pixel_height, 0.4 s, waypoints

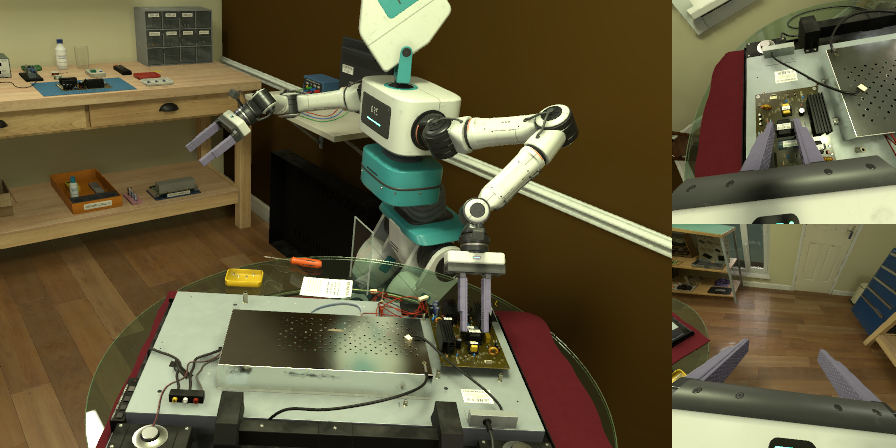R -379 622 1802, -72 57 -39, -47 0 88, 128. L 356 766 1164, 1 81 -59, -100 1 -1, 36. Base. Camera 888, 3 42 91, 100 -6 0

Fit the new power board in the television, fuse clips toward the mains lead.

R196153267499499499500 L469330122500500500490 B500500500
